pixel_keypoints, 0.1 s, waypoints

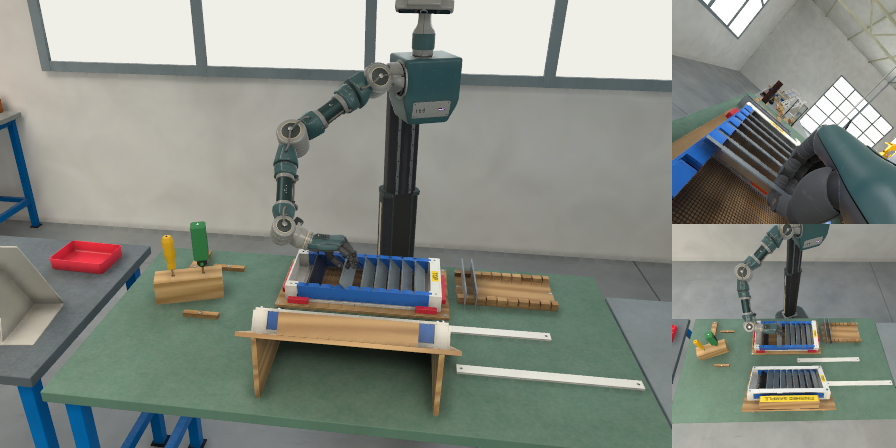R 38 122 1714, 53 80 27, 84 -46 -28, 0, tips 16 33 124, 19 45 118, 5 45 116, -13 68 122, -28 70 109. Base. Camera 926, 0 -90 -43

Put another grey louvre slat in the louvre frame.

R495519502513570503520564502t502517494i501493496m500496497r500500500l500500500 B500501500
